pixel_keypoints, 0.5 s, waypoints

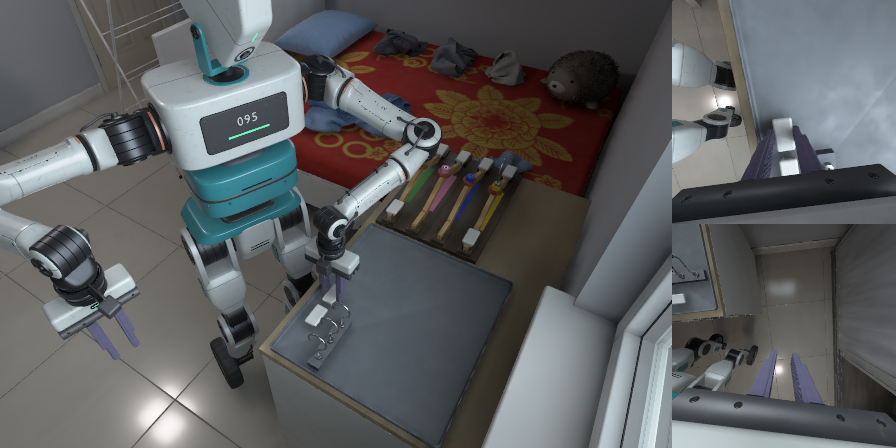R -391 223 842, 2 71 71, -73 49 -48, 26. L -8 180 1197, 2 71 70, 84 37 -39, 33. Base. Camera 1772, -2 -71 -70

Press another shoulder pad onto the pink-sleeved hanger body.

R263623500299668500276691500 L515540498519589504512584493 B500500500
